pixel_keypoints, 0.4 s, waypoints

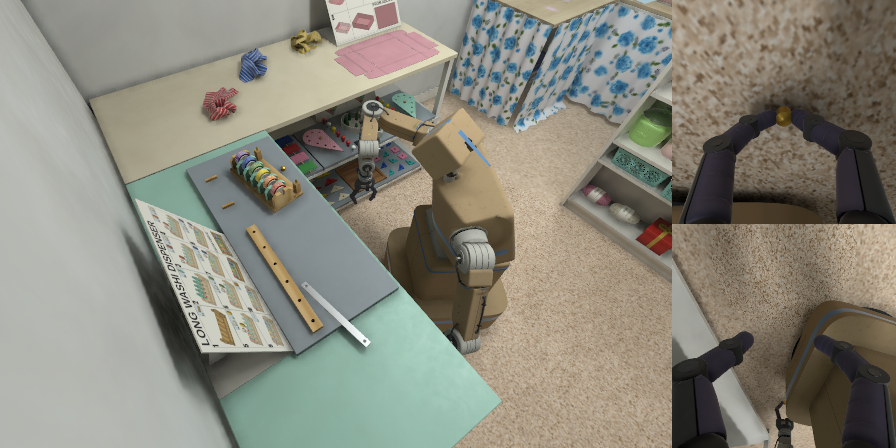R 127 -111 1647, 0 61 79, 95 -24 18, 57, tips 0 -37 146, 0 37 146. L 349 624 1607, 0 61 79, -100 3 -3, 11, tips 0 14 145, 0 -13 146. Base. Camera 1675, 0 -61 -80

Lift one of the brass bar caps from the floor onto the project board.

R528436500517467499535460501t500500500i500500500 L584680453577694456580693456t500491496i500516493 B500500500
